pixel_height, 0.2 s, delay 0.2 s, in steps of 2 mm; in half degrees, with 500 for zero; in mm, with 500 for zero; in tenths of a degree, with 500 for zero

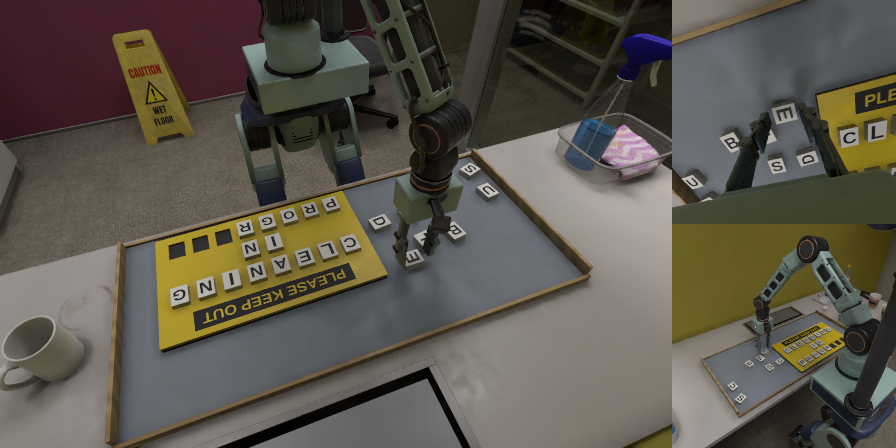R 135 587 453, 0 100 1, -94 0 -33, 49. Base. Camera 1400, -3 74 67, 100 4 0

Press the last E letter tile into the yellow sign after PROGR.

R414249405500500499500 B500500500
